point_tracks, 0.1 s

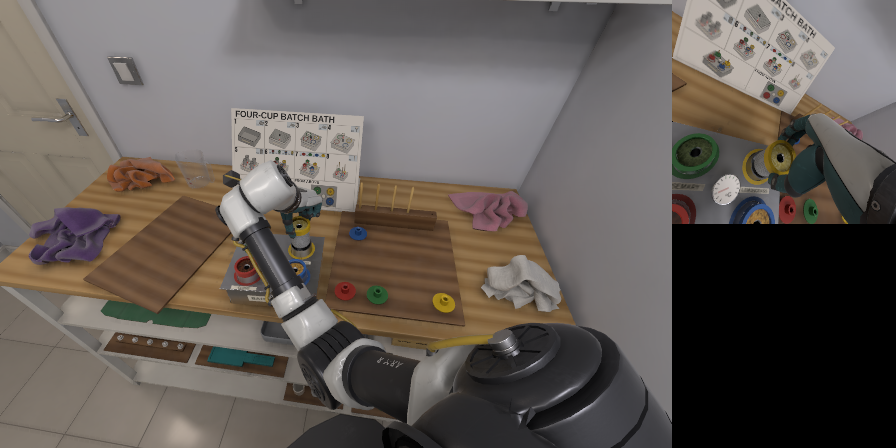R -89 1 746, 0 71 71, 39 -65 65, 46, tips 15 15 124, 24 77 125, 6 77 125, -10 43 56, -22 42 51. Base. Head -37 45. Camera 695, 0 -71 -70
0: (293.2, 183.6, 0.661)
1: (291.2, 232.6, 0.724)
2: (304.1, 214.7, 0.767)
3: (0.015, 0.015, 0.124)
4: (0.024, 0.077, 0.125)
5: (0.006, 0.077, 0.125)
6: (-0.010, 0.043, 0.056)
7: (-0.022, 0.042, 0.051)
base: (0.000, 0.000, 0.000)
head: (-0.648, 0.779)

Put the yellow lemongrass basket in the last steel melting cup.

0: (294.0, 188.4, 0.670)
1: (293.4, 234.2, 0.738)
2: (303.3, 220.3, 0.772)
3: (0.016, 0.033, 0.121)
4: (0.023, 0.068, 0.124)
5: (0.006, 0.068, 0.123)
